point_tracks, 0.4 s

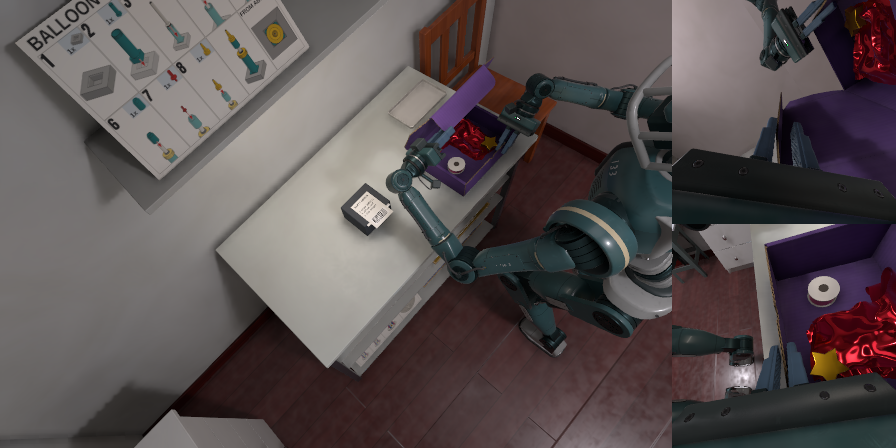R 532 -242 1343, -31 78 54, -70 -58 43, 11. L 318 -265 1204, 69 -71 18, -39 -16 91, 21. Base. Camera 1247, -20 -42 -88
0: (522.0, 112.9, 1.278)
1: (505.4, 149.9, 1.336)
2: (497.0, 145.1, 1.349)
10: (418.4, 159.1, 1.183)
11: (441.2, 131.0, 1.222)
12: (450.2, 130.4, 1.185)
base: (0.000, 0.000, 0.000)

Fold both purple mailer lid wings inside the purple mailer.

0: (522.6, 111.8, 1.275)
1: (507.9, 150.1, 1.331)
2: (495.5, 142.9, 1.350)
10: (420.5, 157.7, 1.167)
11: (442.6, 131.5, 1.218)
12: (453.7, 127.0, 1.160)
